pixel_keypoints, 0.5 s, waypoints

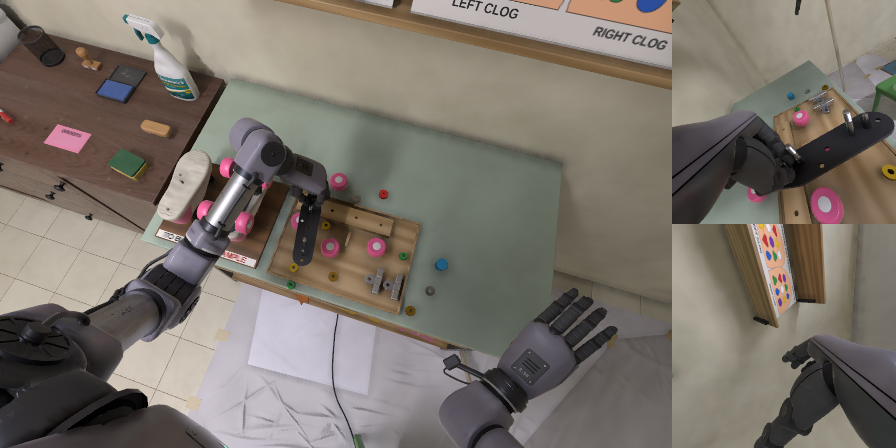R 369 165 547, 82 -18 55, 18 -82 -54, 96, tips 15 -12 123, 26 105 124, 5 106 125, -16 106 122, -40 102 103. L -60 -51 796, -2 43 90, -99 -10 3, 2, tips 15 -38 124, 21 -56 126, 5 -55 125, -12 -43 56, -28 -40 51. Base. Head 33 69. Camera 869, 0 -36 -93

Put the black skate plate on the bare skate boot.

R683688500702679500740611500i500500500m500500500r500500500 L414367424423419435429421434t503475489i499515494m500512494r500500500l500500500 B500500500 E499500
